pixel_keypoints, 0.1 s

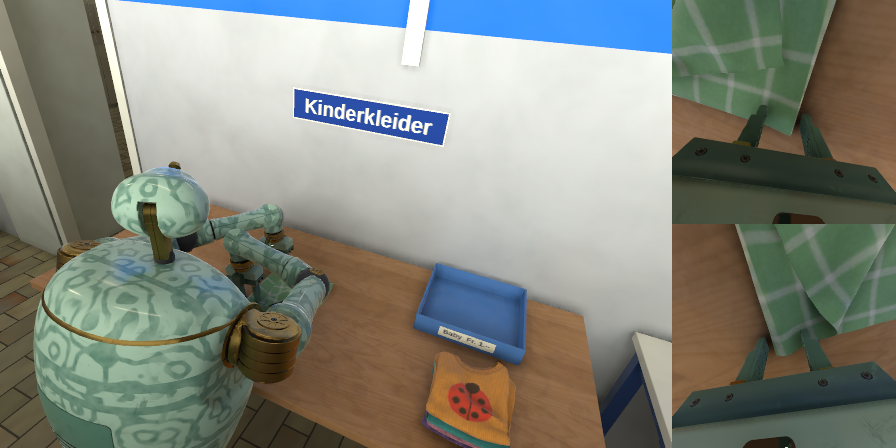R -275 237 1233, 8 88 46, 91 13 -40, 46. L -200 157 1378, 8 89 45, -91 -12 40, 46. Base. Camera 1665, 6 -86 -51

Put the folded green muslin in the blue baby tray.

R407563502405605503424612500 L439520501437562499451566502 B500500500
